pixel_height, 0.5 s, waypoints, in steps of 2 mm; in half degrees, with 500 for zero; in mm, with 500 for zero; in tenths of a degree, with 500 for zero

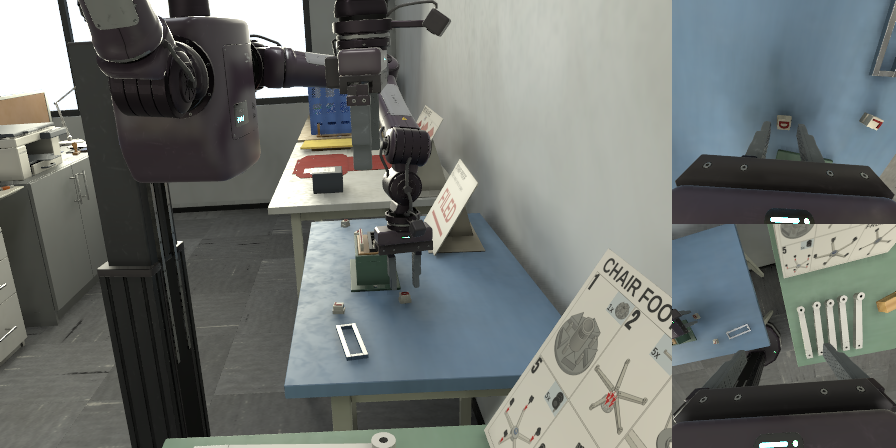R 32 132 719, 0 100 0, -14 0 -99, 110. L 114 488 1122, 0 100 0, -99 0 -14, 37. Base. Camera 1313, -2 30 95, 100 6 0

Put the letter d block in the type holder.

R367148591 L404291401500500501463 B500500500
